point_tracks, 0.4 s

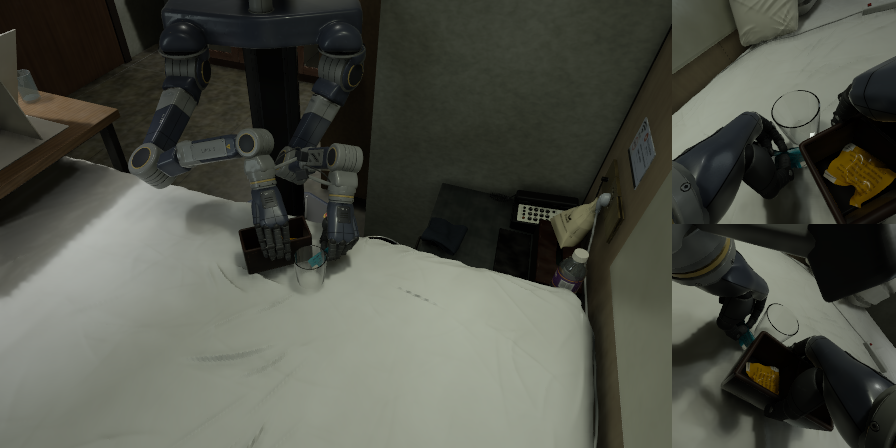R -135 39 1089, -1 74 67, 31 64 -70, 78, tips 15 2 125, 22 100 126, 4 90 126, -13 93 122, -27 96 107. L -27 77 1090, -31 75 59, -26 -66 70, 0, tips 17 -35 106, 19 -53 109, 7 -44 67, -10 -41 59, -22 -40 54. Base. Camera 1481, 1 -73 -68
0: (274.8, 200.9, 1.008)
1: (274.3, 226.2, 1.123)
2: (283.6, 253.4, 1.055)
3: (0.015, 0.002, 0.125)
4: (0.022, 0.100, 0.126)
5: (0.004, 0.090, 0.126)
6: (-0.013, 0.093, 0.122)
7: (-0.027, 0.096, 0.107)
10: (339.2, 217.2, 1.020)
11: (322.6, 252.0, 1.097)
12: (324.7, 257.9, 1.083)
13: (0.017, -0.035, 0.106)
14: (0.019, -0.053, 0.109)
15: (0.007, -0.044, 0.067)
16: (-0.010, -0.041, 0.059)
17: (-0.022, -0.040, 0.054)
base: (0.000, 0.000, 0.000)

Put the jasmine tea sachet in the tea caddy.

0: (272.7, 198.0, 1.011)
1: (272.4, 224.5, 1.122)
2: (280.9, 247.7, 1.066)
3: (0.015, 0.045, 0.120)
4: (0.022, 0.086, 0.129)
5: (0.004, 0.083, 0.125)
7: (-0.027, 0.091, 0.109)
10: (343.6, 207.0, 1.004)
11: (326.4, 243.1, 1.081)
12: (328.6, 248.9, 1.067)
13: (0.018, -0.039, 0.105)
14: (0.020, -0.049, 0.106)
15: (0.007, -0.044, 0.066)
17: (-0.021, -0.041, 0.053)
